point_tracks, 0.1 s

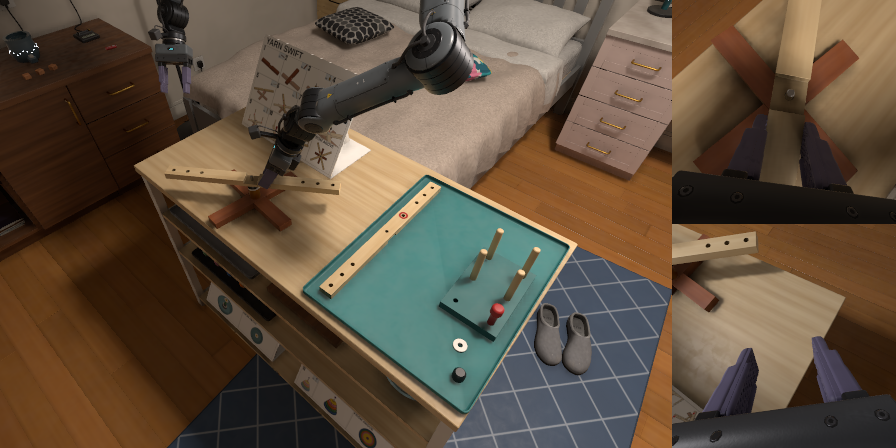R -480 -404 1243, -3 99 17, -100 -4 4, 56. L -185 -123 1111, -50 53 68, 14 -73 67, 35. Base. Camera 825, 0 -68 -74
0: (173.1, 45.6, 1.223)
1: (187.0, 88.4, 1.242)
2: (161.8, 87.7, 1.245)
10: (284.8, 147.4, 1.029)
11: (268.5, 170.1, 1.129)
12: (263.3, 183.7, 1.092)
base: (0.000, 0.000, 0.000)

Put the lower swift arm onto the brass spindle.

0: (173.0, 45.6, 1.223)
1: (186.9, 88.3, 1.242)
2: (161.7, 87.6, 1.244)
10: (285.2, 151.3, 1.037)
11: (267.1, 177.7, 1.125)
12: (265.3, 182.6, 1.112)
